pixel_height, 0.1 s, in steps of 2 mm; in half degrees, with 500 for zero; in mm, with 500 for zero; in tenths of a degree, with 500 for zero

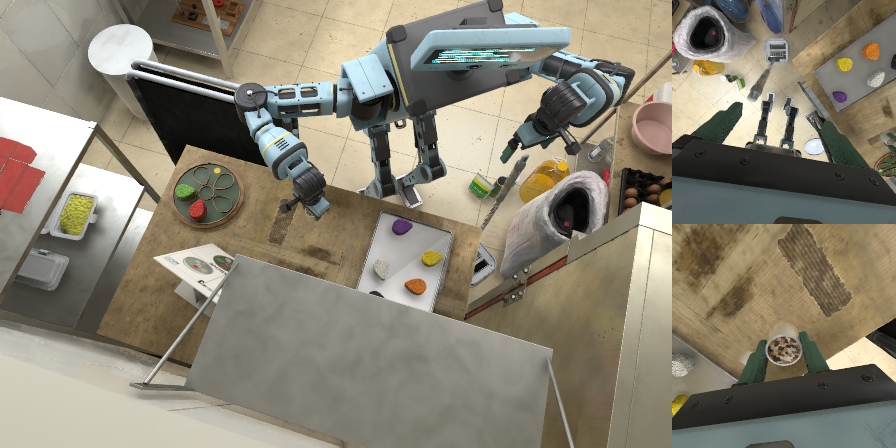R -56 1337 540, 0 100 0, -71 0 71, 43. L 508 1044 596, 0 100 0, -93 0 -37, 110. Base. Camera 2247, 1 94 35, 100 -1 0

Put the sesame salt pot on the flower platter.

R291206455500509501495 L524150601500500500500 B500500500
